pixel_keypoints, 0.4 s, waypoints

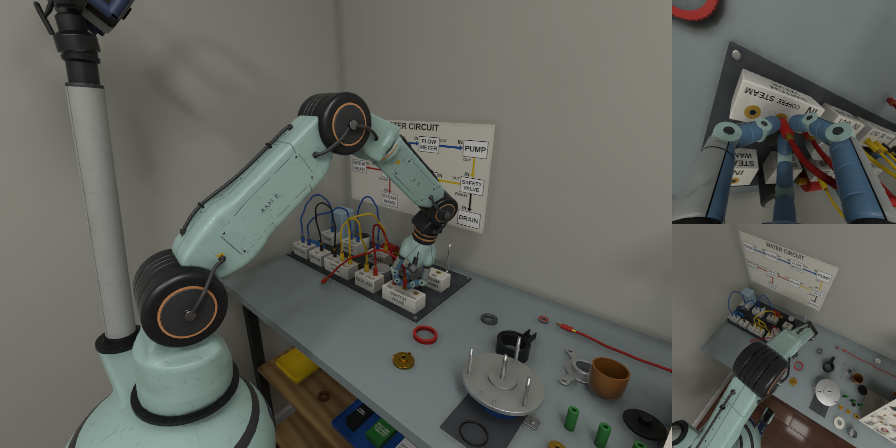R 193 158 967, -18 81 55, -62 -53 58, 13, tips 0 -13 145, 13 8 146, -12 9 146. Base. Camera 590, -5 -93 -38

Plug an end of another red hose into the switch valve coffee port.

R581528498571583501565575496t500501500i500500500m501499500
